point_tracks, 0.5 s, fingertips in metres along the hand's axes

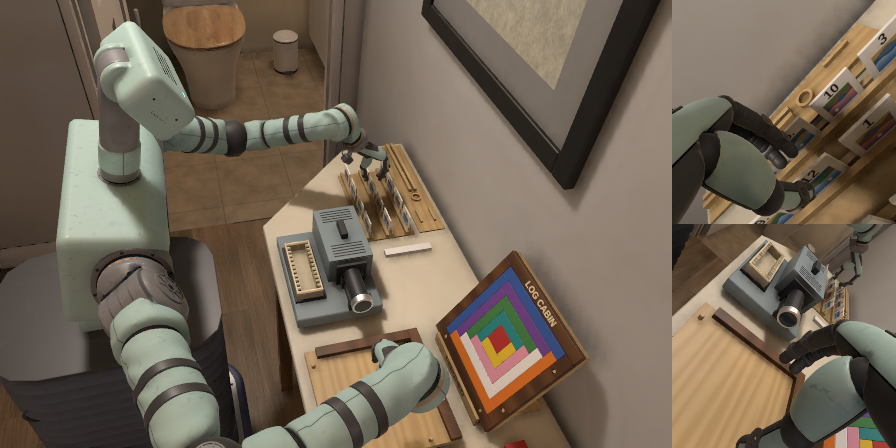R 77 261 936, -5 70 71, -9 -71 70, 68, tips 13 -1 104, 18 80 105, 4 79 105. L 98 -124 1467, -4 70 71, -97 15 -21, 23, tips 12 -21 105, 17 -57 105, 3 -57 105. Base. Camera 1013, 5 -71 -71
0: (388.9, 338.2, 0.852)
1: (384.6, 402.5, 0.906)
2: (377.1, 355.1, 0.967)
3 thumb: (0.013, -0.001, 0.104)
4 index: (0.018, 0.080, 0.105)
5 middle: (0.004, 0.079, 0.105)
10: (376.6, 138.9, 1.382)
11: (364.4, 176.9, 1.463)
12: (380.0, 174.8, 1.472)
13 thumb: (0.012, -0.021, 0.105)
14 index: (0.017, -0.057, 0.105)
15 middle: (0.003, -0.057, 0.105)
base: (0.000, 0.000, 0.000)

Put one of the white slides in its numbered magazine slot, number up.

0: (388.9, 338.3, 0.851)
1: (384.6, 402.7, 0.905)
2: (377.0, 355.1, 0.967)
3 thumb: (0.012, -0.002, 0.105)
10: (376.2, 142.9, 1.390)
11: (366.6, 180.1, 1.472)
12: (377.1, 178.6, 1.478)
13 thumb: (0.012, -0.030, 0.105)
14 index: (0.017, -0.049, 0.106)
15 middle: (0.003, -0.050, 0.105)
